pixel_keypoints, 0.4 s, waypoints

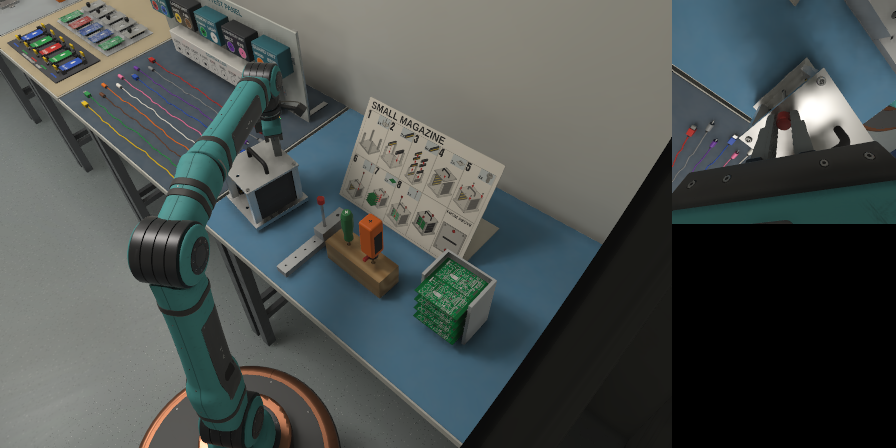R -163 -209 1481, 9 65 76, 16 74 -65, 19. Base. Camera 1142, -8 -65 -76

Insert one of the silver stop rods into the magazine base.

R433336501440377505442397496 B500500500
